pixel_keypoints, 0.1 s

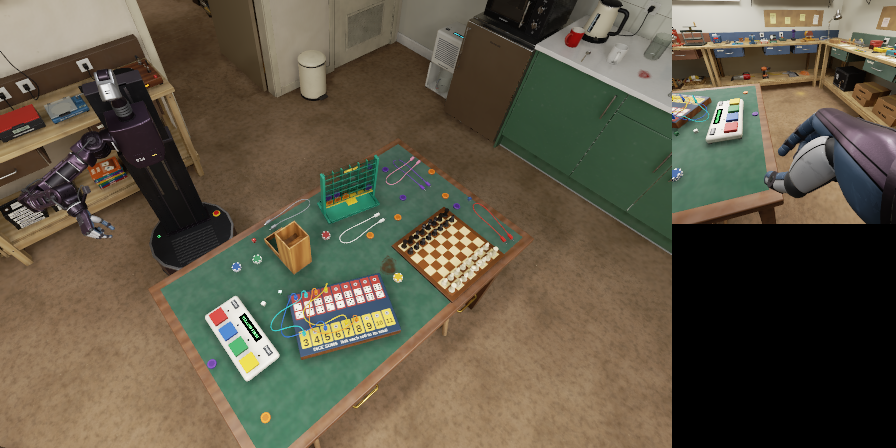R -834 30 1405, 64 38 67, 13 80 -58, 12, tips 13 22 105, 13 57 105, 5 37 62, -9 34 55, -18 33 50. Base. Camera 1472, 0 -59 -81

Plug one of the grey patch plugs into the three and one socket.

R240492500276507498275514502t500500500i500500500m500500500r500500500l500500499 B486565458
